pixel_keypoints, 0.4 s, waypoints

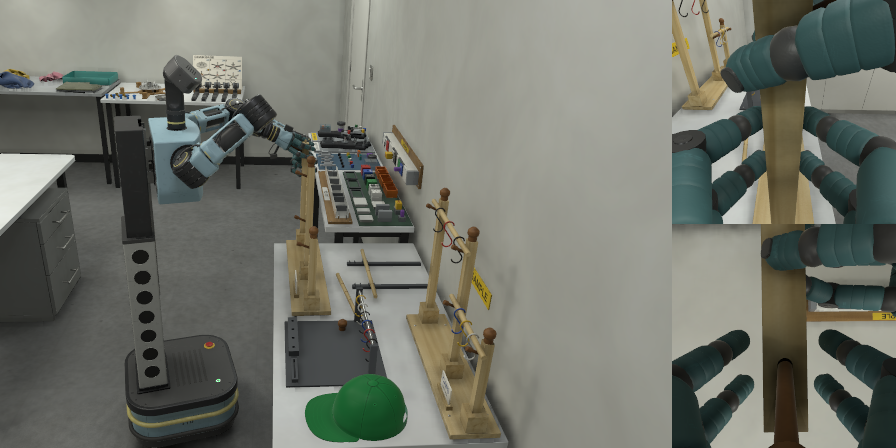R -100 -278 2171, 88 38 28, -11 -42 90, 46, tips 19 -31 131, 19 31 131, -19 31 131, -19 -31 131. L -121 -207 2209, 10 57 -81, -99 0 -12, 17, tips 19 16 130, 19 -17 131, -19 -17 130, -19 16 130. Base. Camera 1060, 5 -91 -42

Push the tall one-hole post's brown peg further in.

R449372502478397500477388505t500500500i500501501m500500500r500501500 L466397500465418500471419499t500473485i500542471m500541472r500460473 B500500500
